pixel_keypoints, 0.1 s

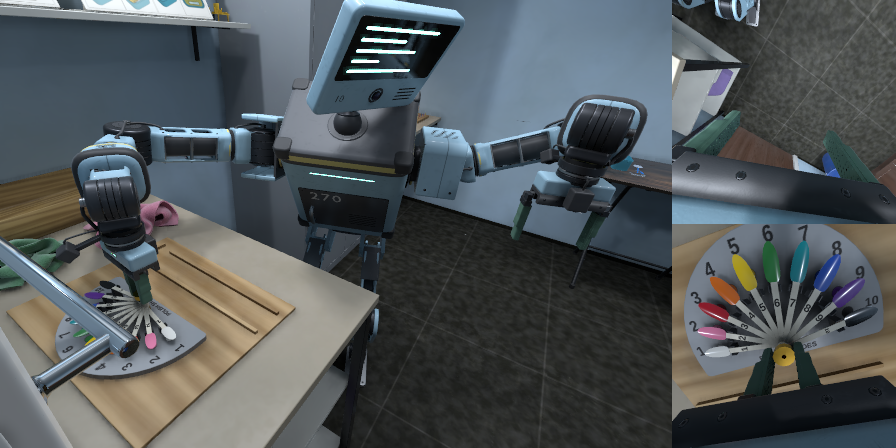R -387 137 670, -7 86 50, -81 -34 47, 26. L 408 25 647, -7 86 50, 98 15 -12, 110. Base. Camera 548, 7 -86 -50

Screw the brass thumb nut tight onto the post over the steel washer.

R291526500306611494305591506 L737431499
